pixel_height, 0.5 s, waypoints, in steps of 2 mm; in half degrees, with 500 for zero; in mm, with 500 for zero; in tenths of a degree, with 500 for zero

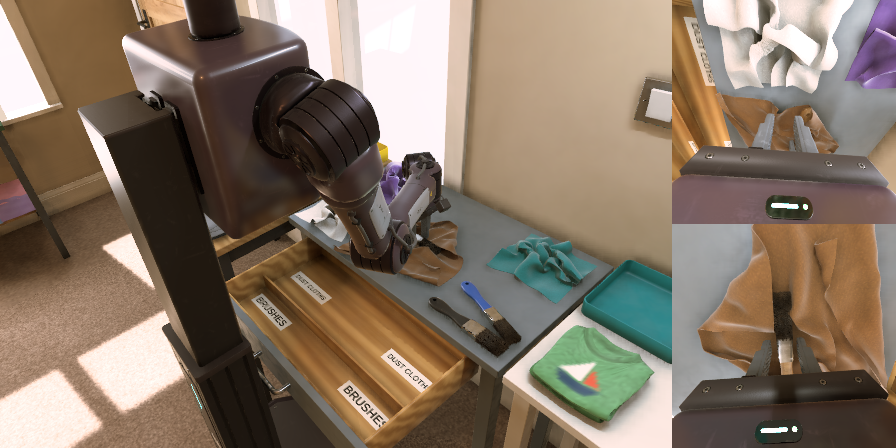R 136 796 994, 0 100 0, -79 0 -61, 36. L 7 726 1062, 19 98 -8, 79 -10 61, 28. Base. Camera 1613, -6 59 80, 100 10 0

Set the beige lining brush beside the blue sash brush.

R417236409500500500494 B500500500
